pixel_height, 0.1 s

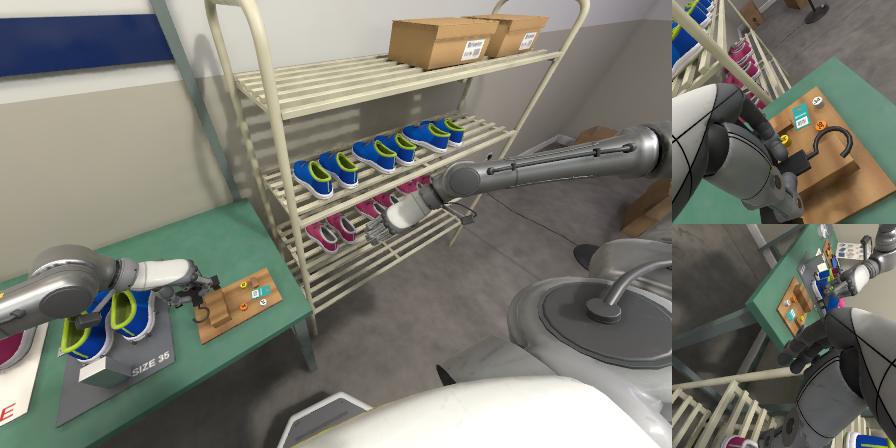R 138 467 417, -24 90 38, -86 -1 -52, 70, tips 12 8 134, 25 94 136, 6 94 136, -11 94 131. L -349 528 260, 4 100 3, -84 5 -54, 6, tips 17 -34 122, 18 -66 124, 7 -48 68, -11 -47 60. Base. Camera 624, 0 72 70, 100 0 0

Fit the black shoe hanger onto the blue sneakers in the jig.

R384233156500500500500t500500500i500500500m500500500r500500500 L172299124499500500494t501491497i501508496m500500500r500500500 B500500500
